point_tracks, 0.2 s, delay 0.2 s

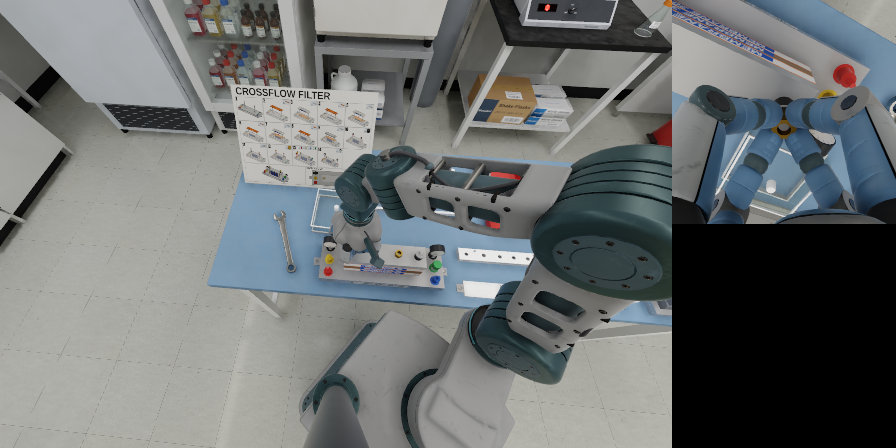R 43 55 658, 0 47 88, -91 -36 19, 11, tips 0 -15 155, 15 0 156, 0 15 156, -15 0 155. Base. Head 43 62. Camera 745, 0 -46 -89
0: (355.7, 222.6, 0.552)
1: (358.1, 247.4, 0.655)
2: (346.6, 242.8, 0.661)
3: (0.000, -0.015, 0.155)
4: (0.015, 0.000, 0.156)
5: (0.000, 0.015, 0.156)
6: (-0.015, 0.000, 0.155)
base: (0.000, 0.000, 0.000)
head: (0.758, 1.087)

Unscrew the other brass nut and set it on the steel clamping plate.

0: (356.2, 221.9, 0.549)
1: (355.9, 242.7, 0.658)
2: (349.1, 246.5, 0.653)
3: (0.000, 0.012, 0.136)
4: (-0.027, 0.000, 0.120)
5: (0.000, -0.025, 0.122)
6: (0.025, 0.000, 0.122)
